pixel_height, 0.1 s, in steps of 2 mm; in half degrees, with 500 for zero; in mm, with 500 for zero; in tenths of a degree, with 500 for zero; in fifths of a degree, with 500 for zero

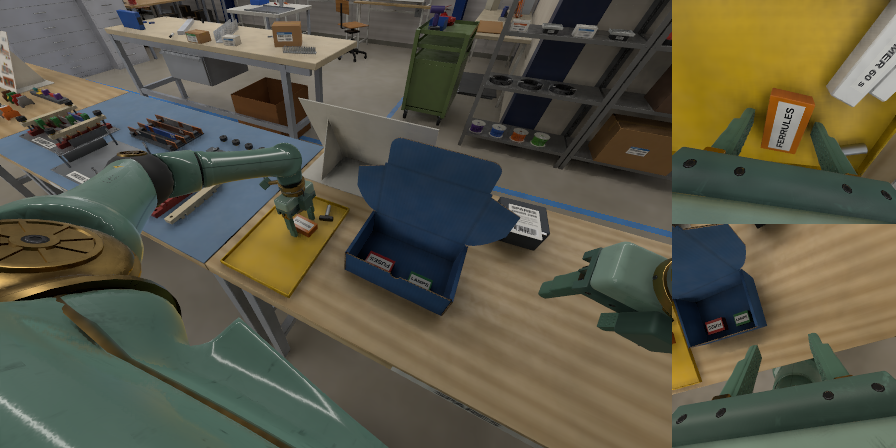R 306 305 140, 9 93 36, 83 13 -55, 60. L -98 554 506, 11 99 -8, 56 1 83, 71. Base. Head 36 48. Camera 1425, 0 74 67, 100 0 0

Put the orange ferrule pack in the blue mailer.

R579304560 L302223436500500500460 B500500500
